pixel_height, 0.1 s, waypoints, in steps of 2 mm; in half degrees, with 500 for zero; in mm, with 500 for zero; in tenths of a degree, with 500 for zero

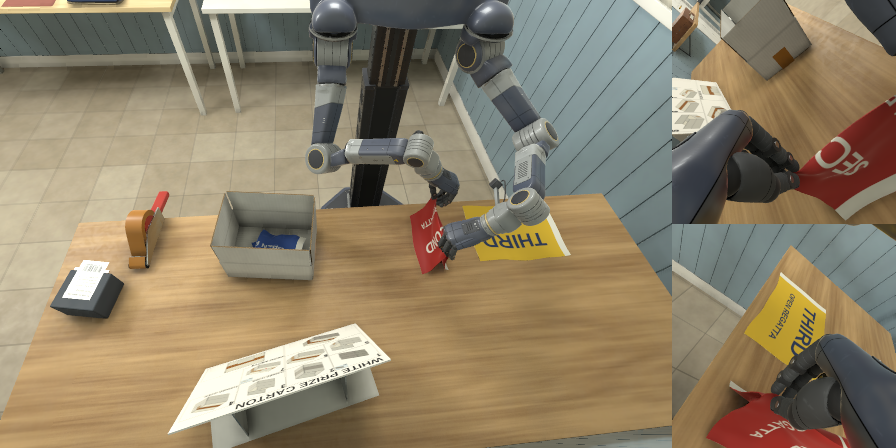R 342 795 624, 0 100 0, 100 0 3, 0, tips 14 40 125, 21 55 125, 4 53 126, -12 48 122, -28 49 109. L 347 795 444, 0 100 -1, 100 0 2, 0, tips 15 -38 126, 22 -52 126, 5 -50 125, -12 -47 122, -28 -49 109. Base. Camera 1745, 3 84 54, 100 -3 0

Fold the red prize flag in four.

R444187492499505500500t502516494i499493497m500495498r499500499l500501500 L459237492501503500501t501480493i498511496m500504498r500500500l500499500 B500500500
